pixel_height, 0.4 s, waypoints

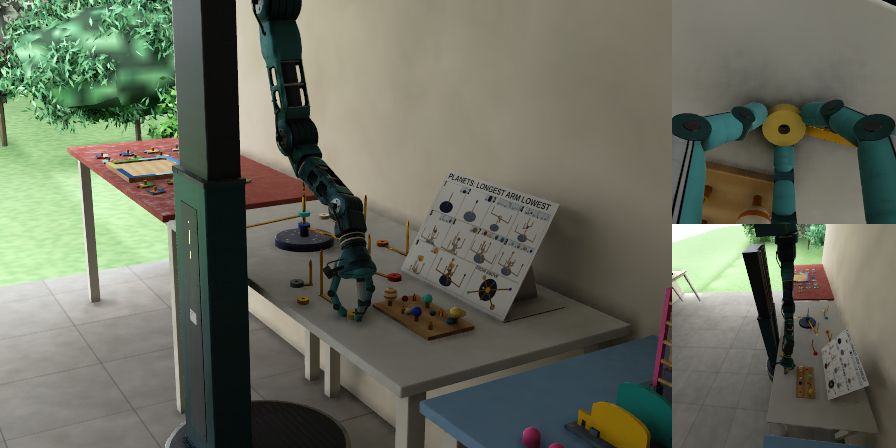R 46 754 1864, 0 100 0, -30 0 95, 33, tips 0 -25 153, 21 12 152, -22 12 153. Base. Camera 769, 0 28 96, 100 0 0

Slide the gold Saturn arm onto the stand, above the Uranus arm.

R353305029500500500481t500525486i468481478m533481478 B500500499
